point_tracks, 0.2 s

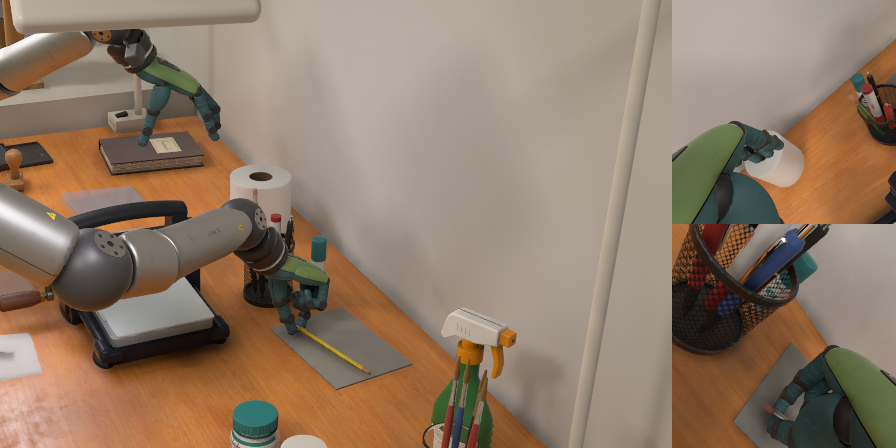R -60 153 1717, 4 94 34, 73 -26 63, 0, tips 15 38 125, 16 57 125, 6 44 68, -10 41 61, -22 40 55. L -255 -143 1821, -5 90 44, -93 12 -35, 96, tips 15 12 123, 21 -106 124, 4 -106 125, -13 -107 122, -28 -104 102. Camera 1665, 5 -90 -44
0: (291.4, 249.7, 1.676)
1: (291.1, 324.7, 1.711)
2: (300.8, 320.6, 1.723)
3: (0.015, 0.038, 0.125)
4: (0.016, 0.057, 0.125)
5: (0.006, 0.044, 0.068)
6: (-0.010, 0.041, 0.061)
7: (-0.022, 0.040, 0.055)
10: (176.9, 64.0, 1.769)
11: (142.6, 138.3, 1.801)
12: (212.4, 131.7, 1.841)
13: (0.015, 0.012, 0.123)
14: (0.021, -0.106, 0.124)
15: (0.004, -0.106, 0.125)
16: (-0.013, -0.107, 0.122)
17: (-0.028, -0.104, 0.102)

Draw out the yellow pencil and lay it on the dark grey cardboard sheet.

0: (291.4, 250.6, 1.677)
1: (291.0, 325.6, 1.711)
2: (300.8, 321.4, 1.724)
3: (0.016, 0.038, 0.124)
4: (0.016, 0.055, 0.125)
7: (-0.021, 0.040, 0.056)
10: (176.9, 64.1, 1.769)
11: (142.7, 138.3, 1.801)
12: (212.4, 131.7, 1.841)
